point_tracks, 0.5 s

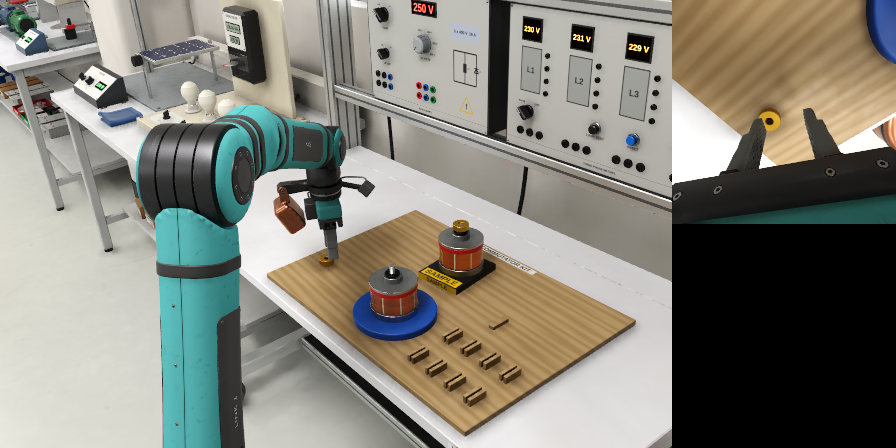R -10 48 1456, 9 88 47, 13 45 -88, 46. Camera 796, -9 -88 -47
0: (325.0, 194.3, 1.400)
1: (328.3, 238.6, 1.485)
2: (332.4, 253.7, 1.427)

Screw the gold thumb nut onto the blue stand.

0: (319.2, 199.1, 1.428)
1: (320.9, 242.3, 1.513)
2: (328.5, 256.8, 1.456)
